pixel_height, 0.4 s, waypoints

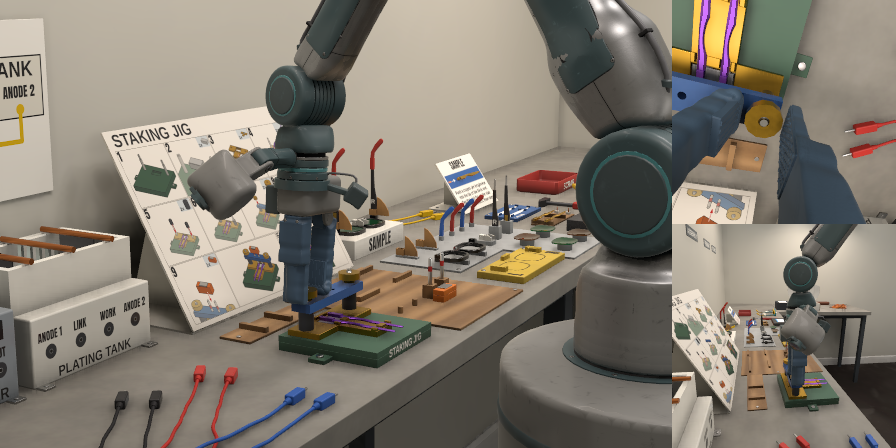R -51 379 1368, -5 100 -7, -53 -9 -85, 35. Base. Camera 454, 0 21 98, 100 1 0

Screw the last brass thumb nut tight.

R310292075500389500500 B500500500
